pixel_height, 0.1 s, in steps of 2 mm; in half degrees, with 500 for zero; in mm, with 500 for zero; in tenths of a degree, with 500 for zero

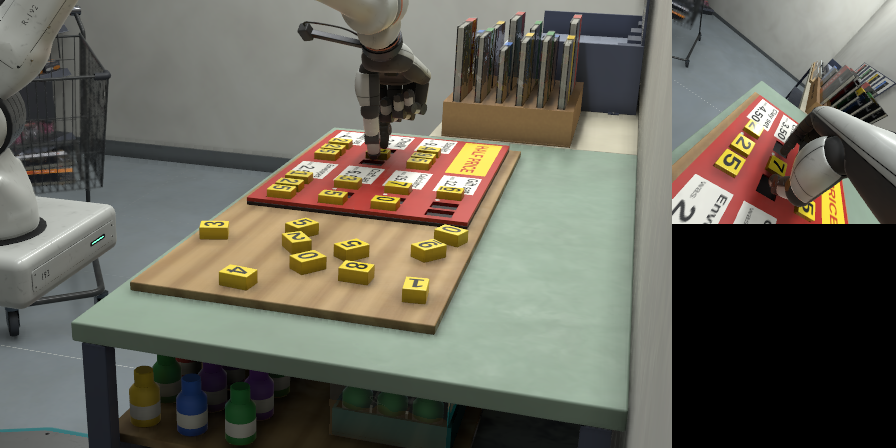R 83 409 1623, 1 100 3, 29 -4 96, 24, tips 21 35 176, 21 98 178, 9 63 97, -14 58 88, -31 57 79. Base. Camera 1319, 1 33 95, 100 -2 0

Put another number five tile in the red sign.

R378135461500500500505t500497500i500503500m499500503r500500504l501500502 B500500500
